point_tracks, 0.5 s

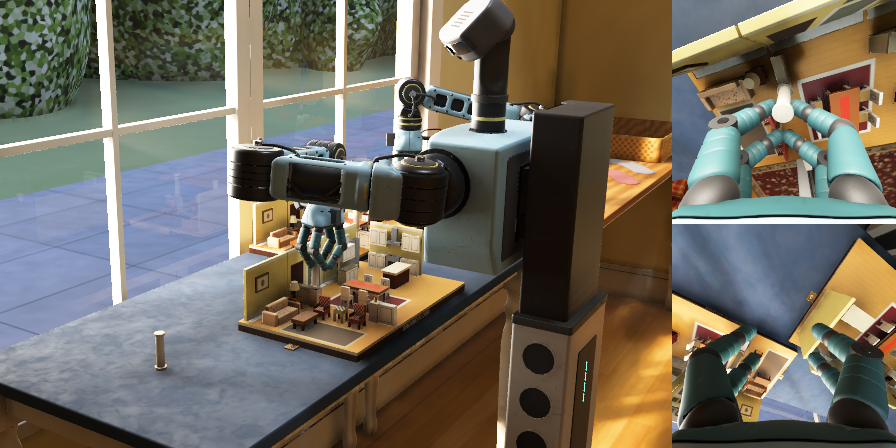R 171 -97 2126, -2 96 27, -4 26 -96, 57, tips 19 -36 131, 19 37 131, -19 36 131, -19 -36 131. L -30 80 1826, -3 97 25, 76 -13 63, 10, tips 19 12 130, 19 -14 131, -19 -7 128, -19 5 128. Base. Camera 671, 1 -96 -27
0: (407.8, 133.3, 2.095)
1: (405.2, 179.2, 2.163)
2: (406.4, 186.2, 2.090)
3: (0.019, -0.036, 0.131)
4: (0.019, 0.037, 0.131)
5: (-0.019, 0.036, 0.131)
6: (-0.019, -0.036, 0.131)
10: (322.5, 205.3, 1.796)
11: (326.2, 260.6, 1.835)
12: (315.1, 262.9, 1.816)
13: (0.019, 0.012, 0.130)
14: (0.019, -0.014, 0.131)
15: (-0.019, -0.007, 0.128)
16: (-0.019, 0.005, 0.128)
base: (0.000, 0.000, 0.000)

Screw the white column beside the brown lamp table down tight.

0: (407.7, 133.4, 2.095)
1: (405.1, 179.2, 2.164)
2: (406.3, 186.3, 2.090)
4: (0.019, 0.036, 0.131)
5: (-0.019, 0.037, 0.131)
10: (310.9, 205.6, 1.790)
11: (313.1, 262.7, 1.818)
12: (305.2, 260.7, 1.829)
13: (0.019, 0.003, 0.126)
14: (0.019, 0.002, 0.124)
15: (-0.019, 0.002, 0.125)
16: (-0.019, -0.003, 0.125)
